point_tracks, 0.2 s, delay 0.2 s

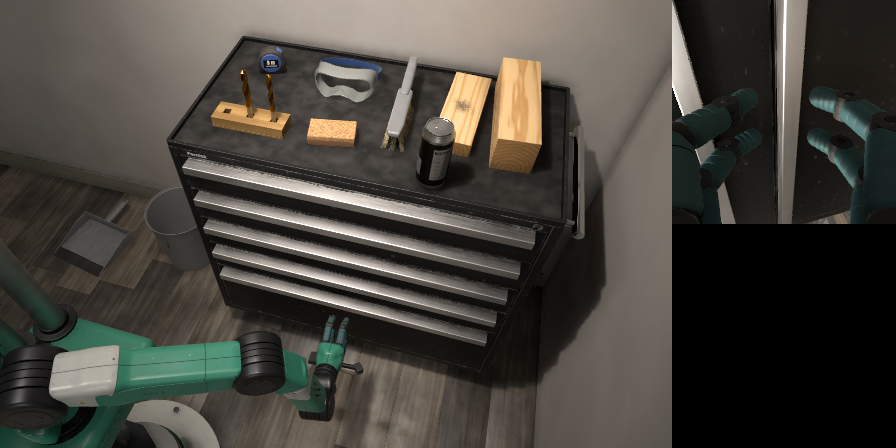R 9 287 1426, 22 -58 79, -2 80 60, 38, tips 18 -27 147, 18 27 147, -18 27 147, -18 -27 147. Camera 1552, -1 -62 -78
0: (328.3, 360.6, 1.332)
1: (338.4, 319.4, 1.409)
2: (337.8, 333.6, 1.444)
3: (0.018, -0.027, 0.147)
4: (0.018, 0.027, 0.147)
5: (-0.018, 0.027, 0.147)
6: (-0.018, -0.027, 0.147)

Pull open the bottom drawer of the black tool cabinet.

0: (326.3, 363.6, 1.370)
1: (339.3, 322.3, 1.438)
2: (338.4, 334.8, 1.477)
